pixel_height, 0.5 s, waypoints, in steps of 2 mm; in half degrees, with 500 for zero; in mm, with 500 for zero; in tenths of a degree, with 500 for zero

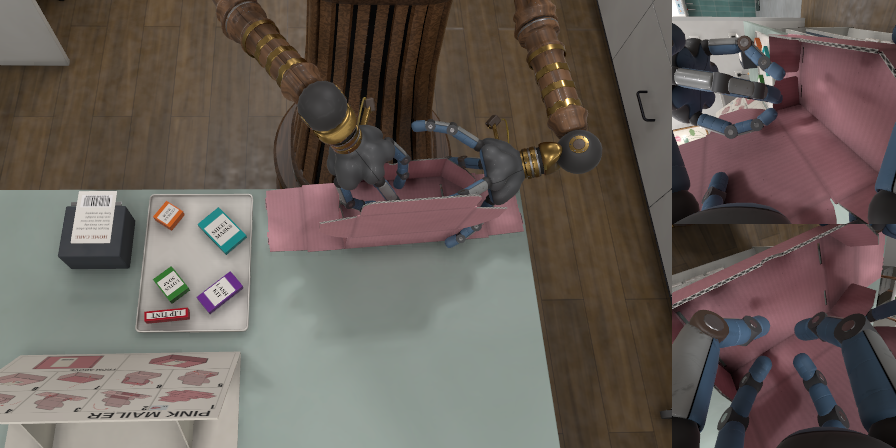R 138 1095 548, 46 88 -11, 44 -34 -83, 44, tips 0 -35 181, 29 0 179, 0 29 179, -36 1 181. L 229 1083 557, -92 38 -7, 21 66 72, 195, tips 0 128 165, 123 0 169, 0 -123 170, -131 1 166. Base. Camera 2040, 3 92 40, 100 -4 0

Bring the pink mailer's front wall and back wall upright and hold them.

R337174496494499477496t500504498i500500500m500500500r507499498 L430185478500500500500t501492505i490500505m499512505r512502505 B500500500
